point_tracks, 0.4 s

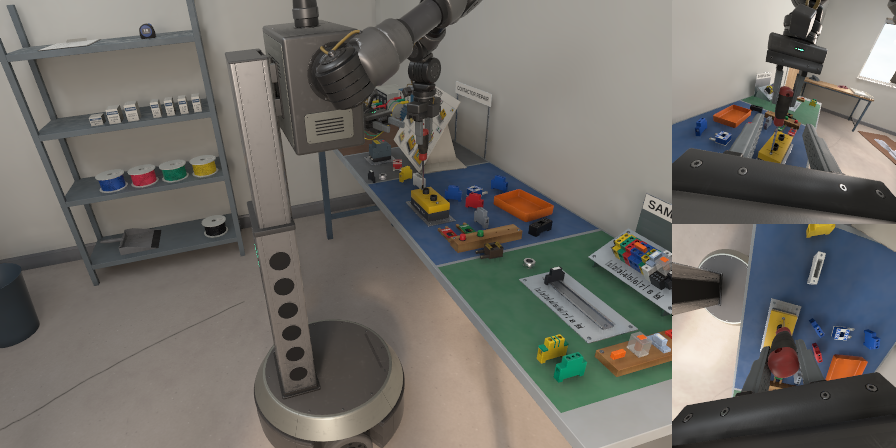R 275 -268 1412, 8 87 48, 73 -38 57, 32. L 195 -327 1511, 57 41 -71, -82 33 -47, 54. Base. Camera 698, -8 -87 -48
0: (423.1, 99.2, 1.354)
1: (417.5, 139.9, 1.397)
2: (427.8, 135.3, 1.426)
10: (370.7, 117.2, 1.596)
11: (384.7, 128.2, 1.493)
12: (401.4, 123.2, 1.528)
base: (0.000, 0.000, 0.000)

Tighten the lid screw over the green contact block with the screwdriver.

0: (423.1, 100.8, 1.356)
1: (420.1, 139.7, 1.410)
2: (425.3, 138.3, 1.418)
10: (370.6, 117.2, 1.596)
11: (384.6, 128.2, 1.493)
12: (401.3, 123.1, 1.528)
